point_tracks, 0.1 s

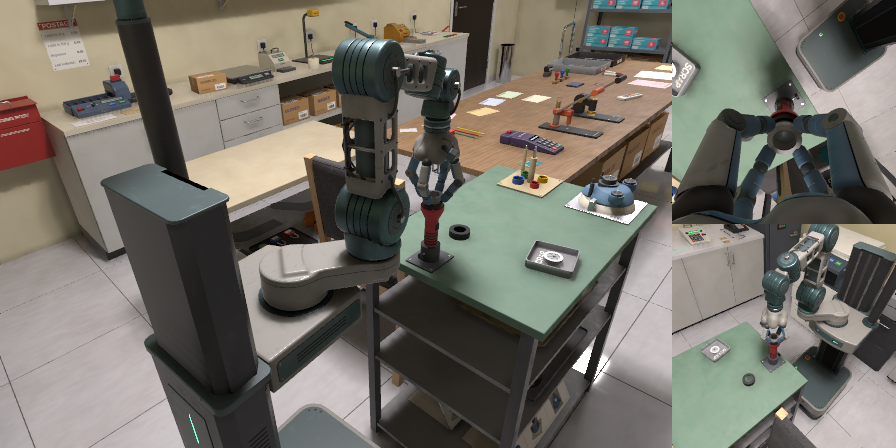R 239 -76 1102, 6 87 50, -81 -25 53, 40, tips 0 -29 157, 30 0 157, 0 30 157, -29 0 157. Base. Camera 690, -6 -87 -49
0: (435.0, 145.3, 1.042)
1: (444.1, 194.6, 1.086)
2: (421.4, 189.5, 1.117)
3: (0.000, -0.029, 0.157)
4: (0.030, 0.000, 0.157)
5: (0.000, 0.030, 0.157)
6: (-0.029, 0.000, 0.157)
base: (0.000, 0.000, 0.000)

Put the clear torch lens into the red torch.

0: (434.6, 146.1, 1.044)
1: (440.8, 194.6, 1.091)
2: (423.8, 190.8, 1.115)
3: (0.000, -0.021, 0.154)
4: (0.018, 0.000, 0.152)
5: (0.000, 0.018, 0.152)
6: (-0.015, 0.000, 0.152)
